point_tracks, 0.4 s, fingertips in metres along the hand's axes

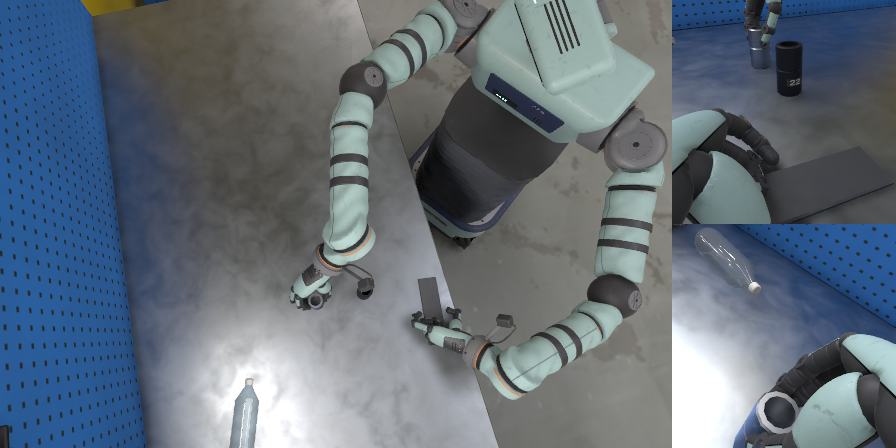R -44 157 872, 12 55 83, -94 33 -9, 23, tips 14 19 104, 18 55 105, 3 54 105. L 206 184 914, -8 -47 88, 99 -11 3, 34, tips 13 -7 93, 13 -71 93, 5 -37 62. Camera 933, 0 -25 -97
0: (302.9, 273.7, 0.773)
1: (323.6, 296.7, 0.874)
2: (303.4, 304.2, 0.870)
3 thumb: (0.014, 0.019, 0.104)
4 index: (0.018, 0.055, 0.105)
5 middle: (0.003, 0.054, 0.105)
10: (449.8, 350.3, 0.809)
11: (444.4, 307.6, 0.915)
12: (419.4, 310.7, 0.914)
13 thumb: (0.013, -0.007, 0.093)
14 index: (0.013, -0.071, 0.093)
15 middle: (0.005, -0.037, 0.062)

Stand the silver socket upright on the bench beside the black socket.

0: (303.5, 273.6, 0.773)
1: (325.1, 296.2, 0.875)
2: (302.9, 304.4, 0.871)
3 thumb: (0.014, 0.016, 0.105)
4 index: (0.018, 0.057, 0.105)
5 middle: (0.003, 0.058, 0.105)
10: (449.5, 350.2, 0.809)
11: (441.6, 307.9, 0.915)
12: (421.9, 310.3, 0.914)
13 thumb: (0.014, -0.016, 0.090)
14 index: (0.014, -0.062, 0.092)
15 middle: (0.005, -0.037, 0.063)
